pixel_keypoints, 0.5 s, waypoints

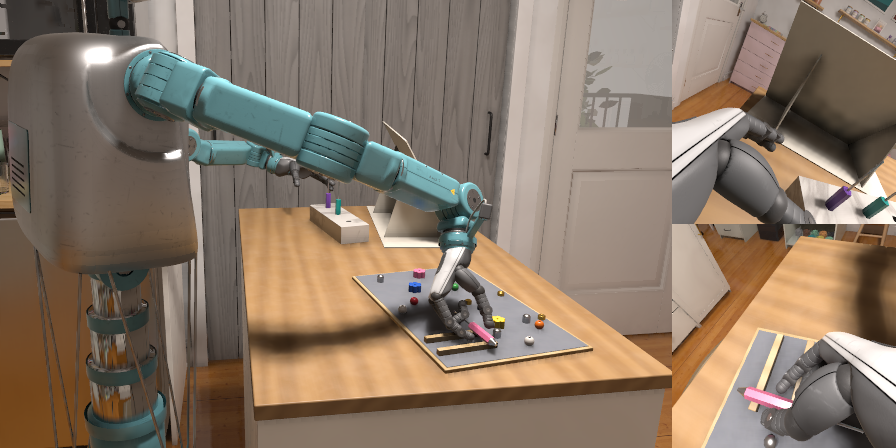R 232 170 1021, 53 80 -27, -85 51 -14, 12, tips 15 28 124, 15 66 125, 7 44 74. L -62 -115 1792, 47 58 -66, -82 2 -57, 96, tips 15 12 123, 21 -106 124, 4 -106 125. Base. Camera 463, 2 -96 -27

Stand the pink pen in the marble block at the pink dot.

R599566502646649502633661503t500505500i500496501m500500500 L460407500t500500500 B499500500
